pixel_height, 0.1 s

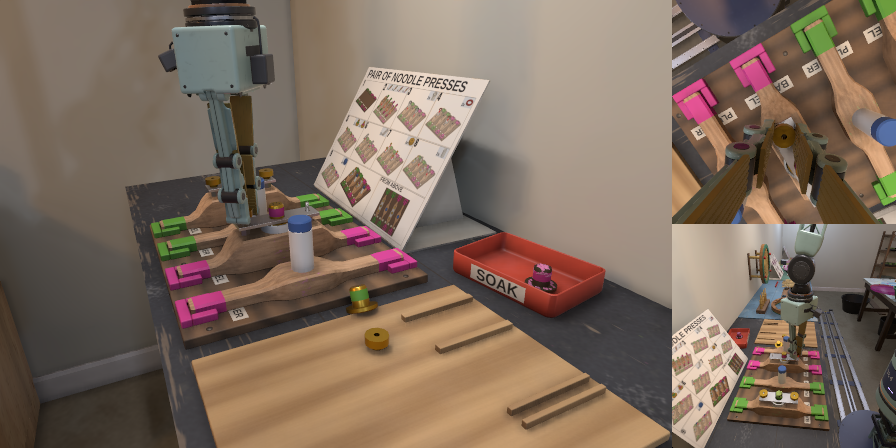R -145 228 664, 0 100 0, 21 0 98, 25. Camera 329, -1 37 93, 100 3 0

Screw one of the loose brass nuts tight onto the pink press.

R241204098500539500491
